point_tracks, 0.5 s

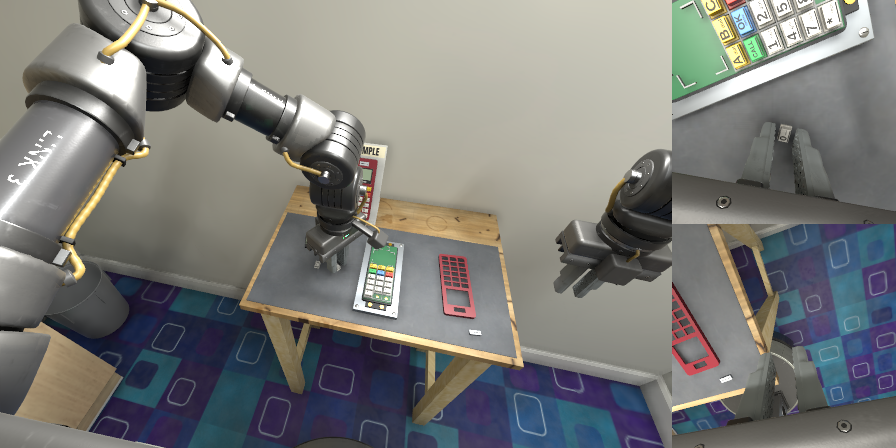R 379 101 491, 0 68 73, 96 22 -20, 18. L 2 81 636, 0 68 73, -74 49 -46, 18. Base. Camera 540, 0 -68 -73
0: (621.5, 237.6, 0.403)
1: (557.0, 282.6, 0.495)
2: (583.2, 288.6, 0.488)
10: (335.9, 222.6, 0.548)
11: (329.1, 266.8, 0.627)
12: (342.6, 256.7, 0.645)
base: (0.000, 0.000, 0.000)

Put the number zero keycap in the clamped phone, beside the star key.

10: (336.1, 221.9, 0.547)
11: (331.4, 264.6, 0.629)
12: (340.7, 257.8, 0.641)
